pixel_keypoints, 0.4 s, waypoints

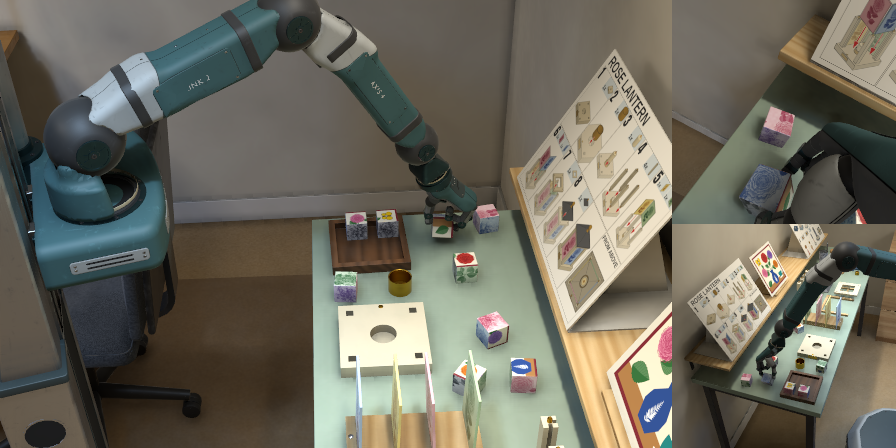R 207 -3 1786, -21 59 78, 97 23 9, 24, tips 15 19 124, 15 73 125, 6 44 69. Base. Camera 1129, -4 -80 -60

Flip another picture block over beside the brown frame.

R626414518600492499614492503t499504499i500496499m500500500 B500500500
